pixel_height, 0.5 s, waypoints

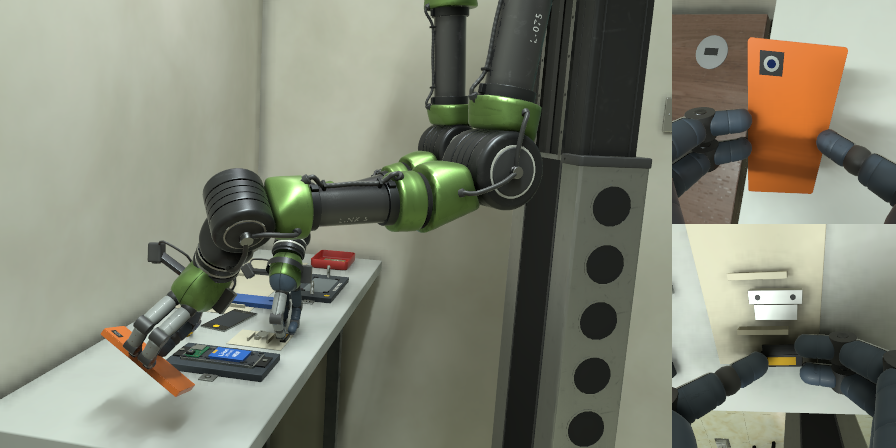R -77 402 1142, -1 100 -6, 16 6 99, 20, tips 0 -20 130, 12 16 131, -12 18 131. L -222 317 793, -56 82 -12, 14 24 96, 45, tips 0 32 130, 12 -30 130, -12 -30 130. Base. Camera 410, 1 17 99, 100 -5 0

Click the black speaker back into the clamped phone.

R283327024500500500485t500519488i500487493m500486493 L148358094500500500485t500476488i500518492m500518492 B499500500
